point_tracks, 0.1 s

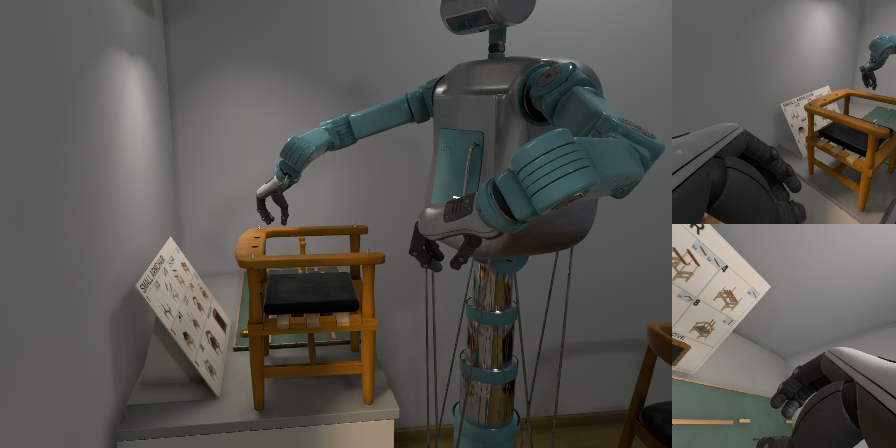R -159 -12 1474, 15 85 50, -85 -15 51, 30, tips 15 24 124, 24 69 126, 7 70 125. L 150 49 746, 12 64 75, 96 11 -25, 8, tips 15 -35 124, 24 -58 125, 6 -59 125. Base. Camera 1387, -1 -98 -22
0: (265.9, 178.5, 1.415)
1: (283.0, 219.9, 1.462)
2: (268.1, 217.3, 1.487)
3: (0.015, 0.024, 0.124)
4: (0.024, 0.069, 0.126)
5: (0.007, 0.070, 0.125)
10: (448.6, 199.2, 0.656)
11: (456.3, 260.5, 0.743)
12: (435.3, 257.8, 0.750)
13: (0.015, -0.035, 0.124)
14: (0.024, -0.058, 0.125)
15: (0.006, -0.059, 0.125)
base: (0.000, 0.000, 0.000)

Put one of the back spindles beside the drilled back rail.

0: (269.5, 181.4, 1.472)
1: (286.2, 221.8, 1.513)
2: (273.1, 218.7, 1.544)
3: (0.016, 0.024, 0.124)
5: (0.006, 0.070, 0.125)
10: (448.5, 199.2, 0.656)
11: (456.3, 260.6, 0.743)
12: (435.3, 257.9, 0.750)
